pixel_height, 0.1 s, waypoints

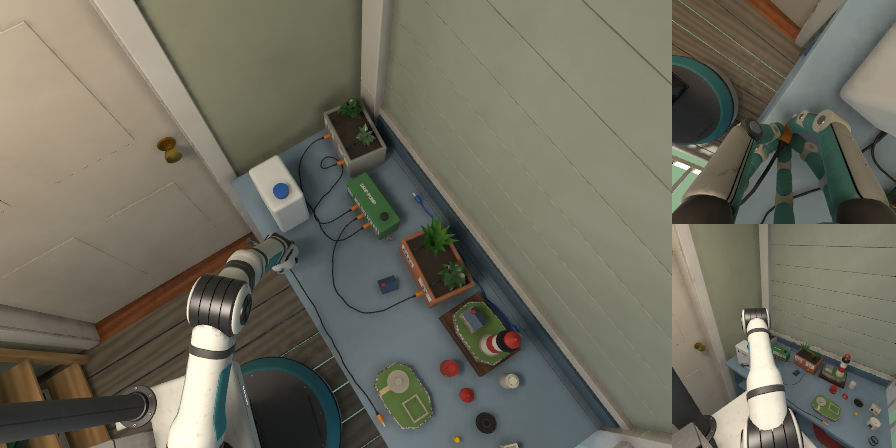R -228 1420 367, -9 99 15, 97 5 24, 9, tips 0 -13 146, 21 -7 145, 8 10 147, -7 10 144, -11 -4 145. Base. Camera 1474, -4 95 32, 100 4 0

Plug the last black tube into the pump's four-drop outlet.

R283247138510504505491t500512492i489504495m487483486r507488492l514506491 B500500500
